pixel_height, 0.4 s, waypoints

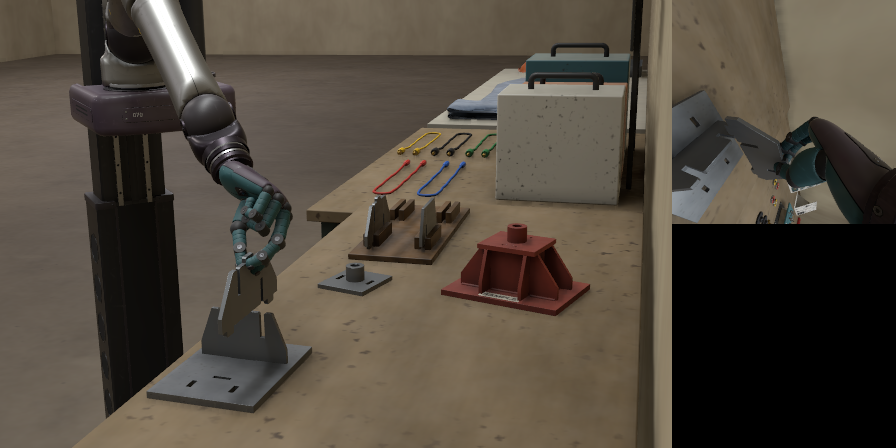R -120 360 1184, -22 71 -67, 96 2 -30, 1, tips 15 37 124, 24 53 126, 6 53 126, -10 43 56, -22 42 51. Base. Camera 521, -1 26 97, 100 2 0

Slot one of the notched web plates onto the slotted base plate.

R250264156499500500499t500519493i498490496m499490495r500500500l501500500 B500500500
